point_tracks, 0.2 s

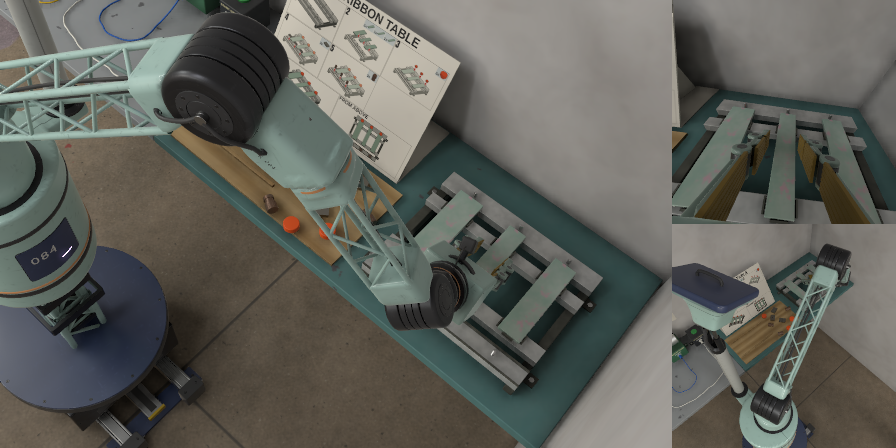R 294 65 1448, 49 -17 86, 75 59 -31, 56. Base. Camera 1349, 5 -51 -86
0: (466.2, 270.1, 1.345)
1: (471.3, 244.6, 1.460)
2: (503.3, 268.5, 1.436)
base: (0.000, 0.000, 0.000)

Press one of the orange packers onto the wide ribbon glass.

0: (446.9, 259.8, 1.332)
1: (453.3, 235.1, 1.447)
2: (485.4, 258.9, 1.423)
